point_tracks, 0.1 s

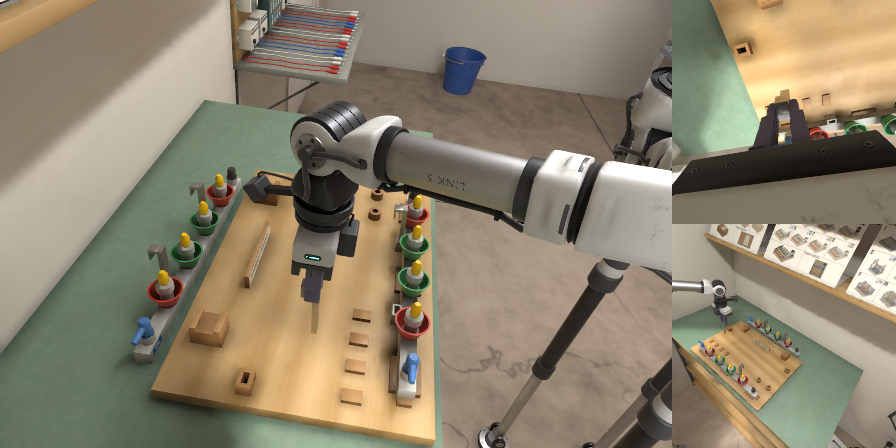R -29 83 640, -11 76 64, 13 -62 77, 15. Base. Camera 652, 9 -76 -64
0: (320.9, 215.7, 0.564)
1: (310.7, 295.6, 0.627)
2: (315.2, 276.4, 0.654)
base: (0.000, 0.000, 0.000)

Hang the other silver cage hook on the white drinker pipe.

0: (362.8, 202.5, 0.587)
1: (348.4, 278.4, 0.653)
2: (350.7, 264.1, 0.674)
